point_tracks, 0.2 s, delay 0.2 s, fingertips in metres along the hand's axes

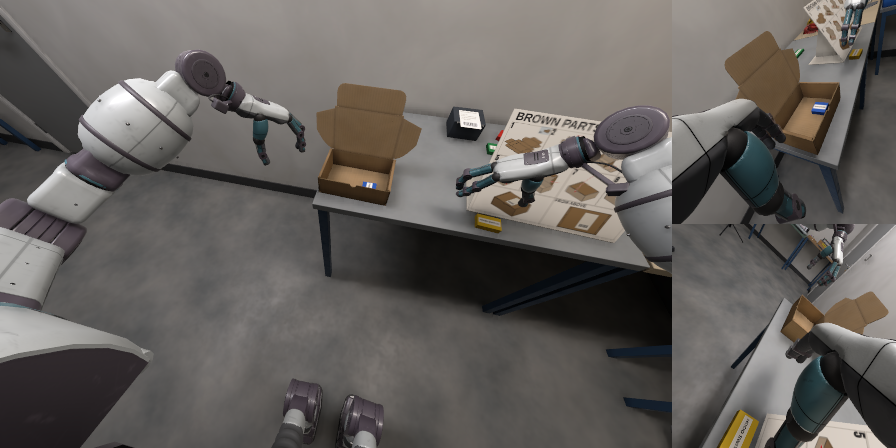R 422 -76 614, 3 43 90, -96 -24 14, 119, tips 21 -25 146, 30 133 152, 6 136 151. L -155 -212 660, 10 65 75, -85 45 -28, 90, tips 21 -2 153, 30 -113 155, 6 -113 154. Base. Camera 1380, 0 -54 -84
0: (520.5, 166.4, 0.506)
1: (516.2, 200.9, 0.604)
2: (462.5, 189.7, 0.624)
3 thumb: (0.021, -0.025, 0.146)
4 index: (0.030, 0.133, 0.152)
5 middle: (0.006, 0.136, 0.151)
10: (269.5, 108.8, 0.569)
11: (264.8, 157.9, 0.644)
12: (299.1, 144.4, 0.675)
13 thumb: (0.021, -0.002, 0.153)
14 index: (0.030, -0.113, 0.155)
15 middle: (0.006, -0.113, 0.154)
base: (0.000, 0.000, 0.000)

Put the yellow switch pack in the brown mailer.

0: (547.6, 172.7, 0.496)
1: (539.5, 207.1, 0.593)
2: (483.8, 195.4, 0.614)
3 thumb: (0.023, -0.024, 0.145)
4 index: (0.030, 0.141, 0.148)
5 middle: (0.006, 0.139, 0.149)
10: (269.6, 109.0, 0.570)
11: (264.9, 158.0, 0.644)
12: (299.0, 144.6, 0.675)
14 index: (0.030, -0.113, 0.154)
